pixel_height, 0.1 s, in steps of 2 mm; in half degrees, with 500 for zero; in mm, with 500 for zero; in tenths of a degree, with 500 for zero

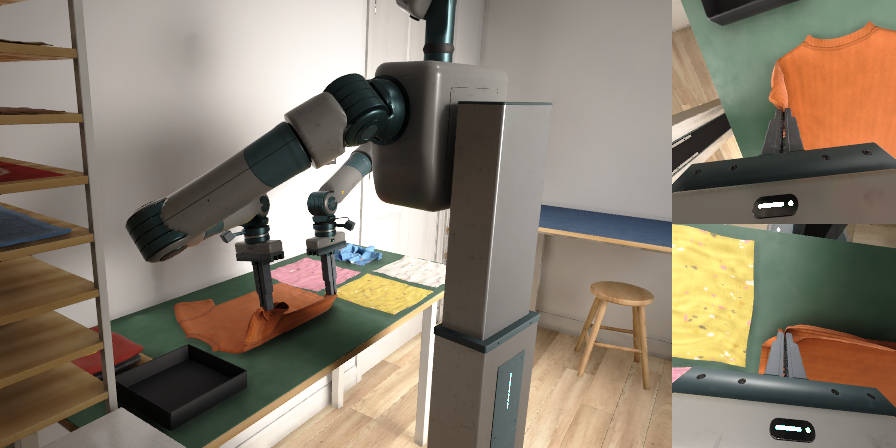R -2 557 1456, 12 99 -9, -62 0 -78, 3. L -164 520 1245, 15 98 -11, -77 19 61, 4. Base. Camera 1396, 1 24 97, 100 -2 0

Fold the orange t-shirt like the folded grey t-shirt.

R326287421487501485501 L259300440493500491501
